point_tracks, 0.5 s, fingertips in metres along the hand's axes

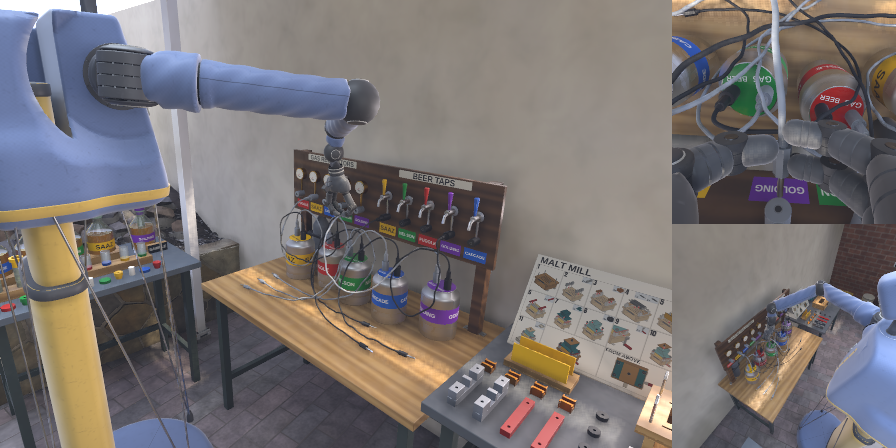R 25 -34 1697, 13 90 42, -70 -22 68, 4, tips 0 -16 159, 15 8 161, -15 14 161. Base. Camera 845, 2 -95 -31
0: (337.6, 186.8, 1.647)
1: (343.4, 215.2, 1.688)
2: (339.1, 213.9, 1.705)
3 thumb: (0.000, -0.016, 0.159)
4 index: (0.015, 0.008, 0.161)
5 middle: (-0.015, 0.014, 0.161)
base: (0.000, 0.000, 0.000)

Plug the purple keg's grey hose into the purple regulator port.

0: (342.5, 184.9, 1.663)
1: (346.9, 213.4, 1.703)
2: (343.4, 212.4, 1.717)
3 thumb: (0.000, 0.002, 0.148)
4 index: (0.015, -0.007, 0.151)
5 middle: (-0.015, -0.002, 0.152)
